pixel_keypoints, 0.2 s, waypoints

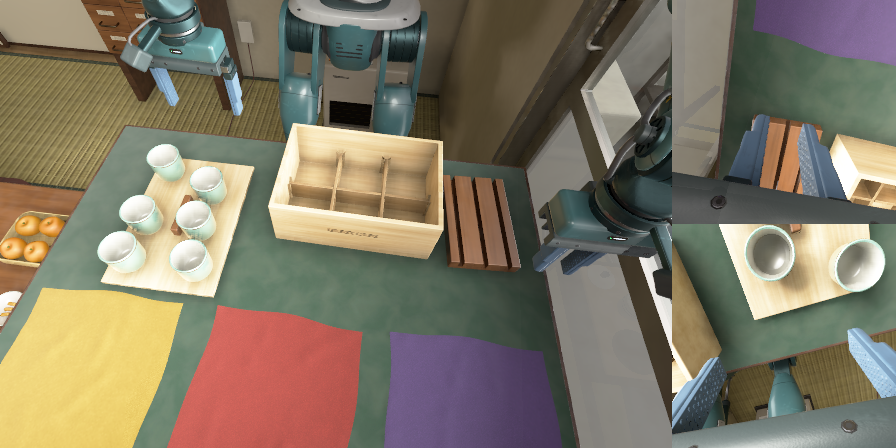R -223 -208 610, -2 52 85, -98 -16 8, 105. L 285 50 467, -2 52 85, -99 -12 5, 26. Base. Camera 1342, 2 -52 -85

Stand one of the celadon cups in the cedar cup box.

R343229501400341495336318507 L781480500 B500500500
